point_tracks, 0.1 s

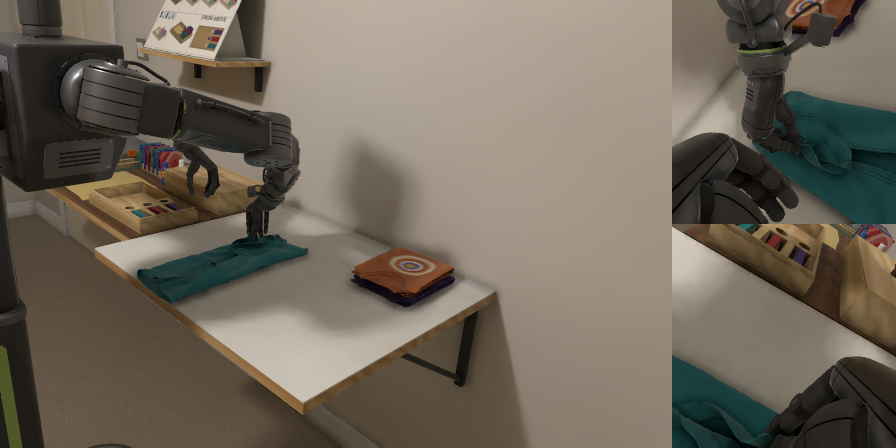R -219 29 1467, -13 97 18, -56 -23 80, 0, tips 13 38 104, 19 45 106, 3 41 106, -10 38 102, -24 40 92. L -346 -81 1410, -21 97 13, -92 -15 -37, 25, tips 13 -21 104, 18 -58 105, 3 -58 105, -10 -58 102, -23 -60 92. Base. Camera 1385, 7 -93 -35
0: (257.0, 189.1, 1.445)
1: (253.9, 234.8, 1.459)
2: (250.6, 233.0, 1.475)
3: (0.013, 0.038, 0.104)
4: (0.019, 0.045, 0.106)
5: (0.003, 0.041, 0.106)
6: (-0.010, 0.038, 0.102)
7: (-0.024, 0.040, 0.092)
10: (207.4, 144.5, 1.394)
11: (190.0, 189.7, 1.402)
12: (207.7, 192.7, 1.418)
13: (0.013, -0.021, 0.104)
14: (0.018, -0.058, 0.105)
15: (0.003, -0.058, 0.105)
16: (-0.010, -0.058, 0.102)
17: (-0.023, -0.060, 0.092)
base: (0.000, 0.000, 0.000)

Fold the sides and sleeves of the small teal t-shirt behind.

0: (261.1, 179.4, 1.424)
1: (257.7, 225.6, 1.441)
2: (254.2, 223.7, 1.457)
3: (0.019, 0.078, 0.077)
4: (0.015, 0.019, 0.092)
5: (0.004, 0.028, 0.098)
10: (207.5, 144.6, 1.394)
11: (190.0, 189.7, 1.402)
12: (207.7, 192.7, 1.418)
13: (0.013, -0.020, 0.104)
15: (0.003, -0.058, 0.106)
16: (-0.011, -0.057, 0.102)
